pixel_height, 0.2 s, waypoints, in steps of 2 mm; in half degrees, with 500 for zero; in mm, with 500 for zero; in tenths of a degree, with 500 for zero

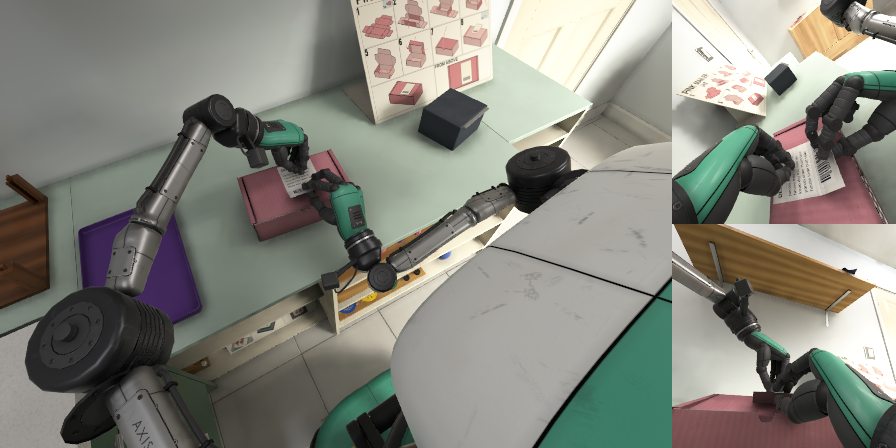R -63 479 403, -68 30 67, 13 -85 51, 3, tips 14 38 124, 25 53 125, 6 59 124, -10 43 56, -22 42 51. L -97 486 468, 8 99 6, -79 10 -61, 0, tips 13 -46 122, 23 -51 125, 3 -51 124, -13 -51 122, -27 -53 109. Base. Camera 1464, -2 83 56, 100 3 0

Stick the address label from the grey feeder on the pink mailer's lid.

R309189493500499500515t502490501i499508500m500502501r500499506l500497506 L296170486500500501501t500501500i499499501m500498501r500500500l500500500 B500500500
